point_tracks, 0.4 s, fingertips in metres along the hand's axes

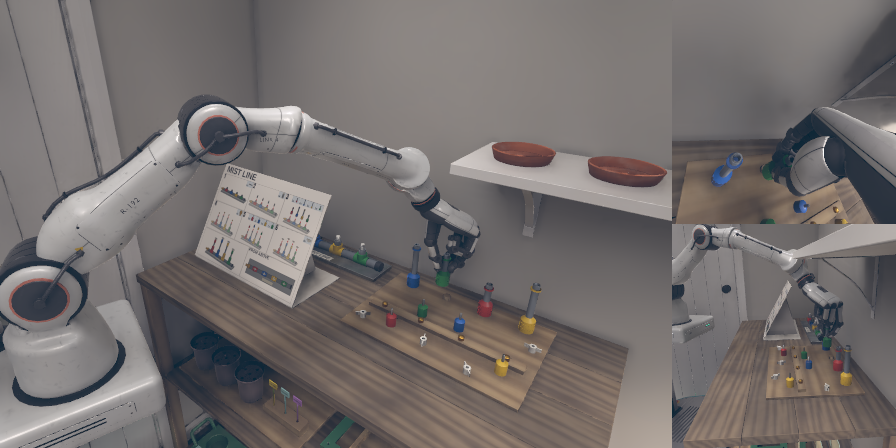R 272 99 1056, -1 91 41, 97 -9 23, 5, tips 22 51 177, 34 77 178, 9 79 178, -14 58 82, -31 58 74. Base. Camera 639, 2 -91 -41
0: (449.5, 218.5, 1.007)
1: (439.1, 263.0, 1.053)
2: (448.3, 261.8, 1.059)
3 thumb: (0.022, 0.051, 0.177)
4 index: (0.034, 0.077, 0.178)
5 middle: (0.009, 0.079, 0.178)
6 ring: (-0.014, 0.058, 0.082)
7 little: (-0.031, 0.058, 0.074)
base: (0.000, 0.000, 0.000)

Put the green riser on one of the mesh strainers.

0: (432.0, 215.3, 0.986)
1: (423.7, 260.9, 1.032)
2: (429.8, 258.9, 1.041)
3 thumb: (0.023, 0.066, 0.172)
4 index: (0.032, 0.071, 0.176)
5 middle: (0.009, 0.070, 0.174)
6 ring: (-0.015, 0.061, 0.079)
7 little: (-0.031, 0.059, 0.072)
